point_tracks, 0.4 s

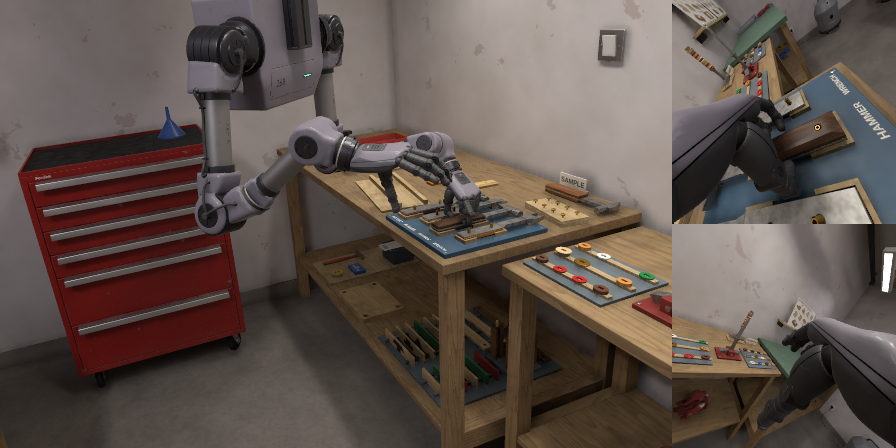R 156 -61 1025, 62 76 19, 73 -48 -48, 96, tips 15 -12 123, 26 105 124, 5 106 125, -16 106 122, -40 102 103. L 341 -4 1515, 8 93 35, -52 -26 81, 28, tips 15 -16 109, 24 -76 109, 5 -43 68, -12 -42 60, -27 -39 55. Base. Camera 606, -8 -93 -36
0: (379.9, 139.5, 1.002)
1: (394.5, 205.8, 1.053)
2: (444.9, 174.1, 0.997)
3: (0.015, -0.012, 0.123)
4: (0.026, 0.105, 0.124)
5: (0.005, 0.106, 0.125)
6: (-0.016, 0.106, 0.122)
7: (-0.040, 0.102, 0.103)
10: (459.0, 179.5, 1.473)
11: (452.9, 219.2, 1.534)
12: (465.3, 223.7, 1.495)
13: (0.015, -0.016, 0.109)
14: (0.024, -0.076, 0.109)
15: (0.005, -0.043, 0.068)
16: (-0.012, -0.042, 0.060)
17: (-0.027, -0.039, 0.055)
base: (0.000, 0.000, 0.000)

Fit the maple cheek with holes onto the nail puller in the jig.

10: (460.8, 165.7, 1.485)
11: (454.7, 205.6, 1.546)
12: (466.9, 209.7, 1.508)
13: (0.016, -0.017, 0.109)
15: (0.005, -0.044, 0.073)
16: (-0.012, -0.040, 0.066)
17: (-0.027, -0.038, 0.059)
